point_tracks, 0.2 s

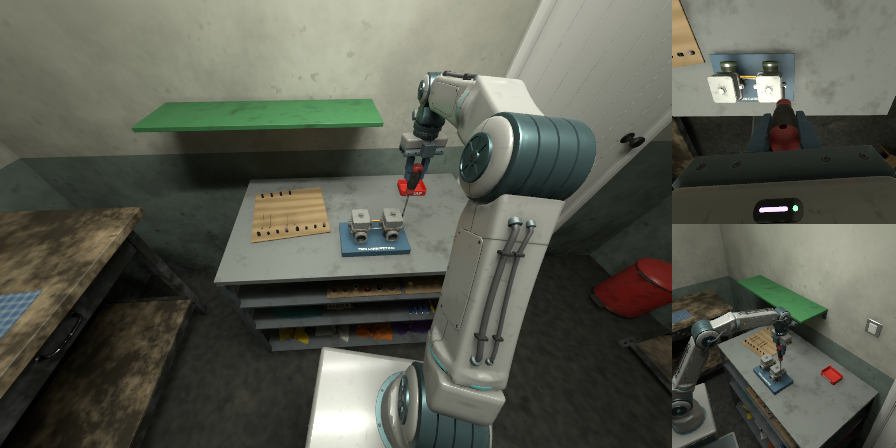R 234 -146 669, 0 73 69, 99 -9 10, 31. Camera 673, 0 -69 -72
0: (424.2, 134.2, 0.587)
1: (405.0, 174.9, 0.667)
2: (421.4, 173.7, 0.672)

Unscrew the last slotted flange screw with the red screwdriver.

0: (424.5, 135.0, 0.586)
1: (406.9, 175.9, 0.666)
2: (420.5, 174.8, 0.670)
